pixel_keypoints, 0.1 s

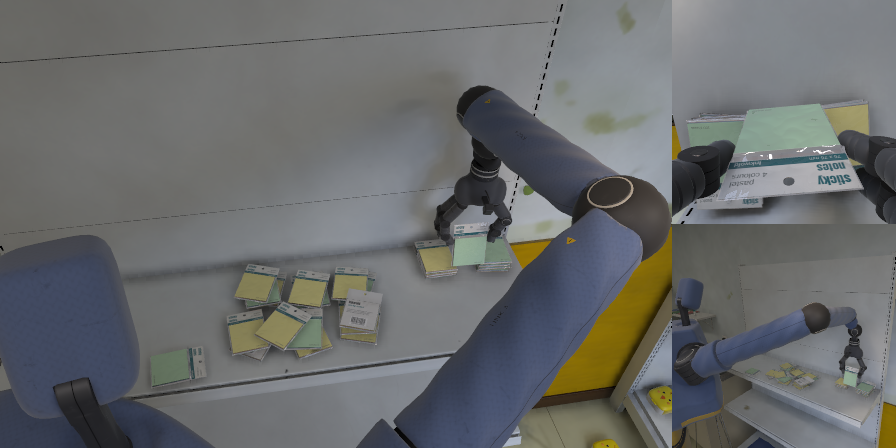R 316 24 1391, 0 74 67, -100 -2 2, 82, tips 0 -47 177, 15 49 178, -15 66 178. Base. Camera 1082, -1 -74 -67

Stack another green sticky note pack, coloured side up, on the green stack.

R660450506672511505631508506t500502500i500497500m500500500 B500500500
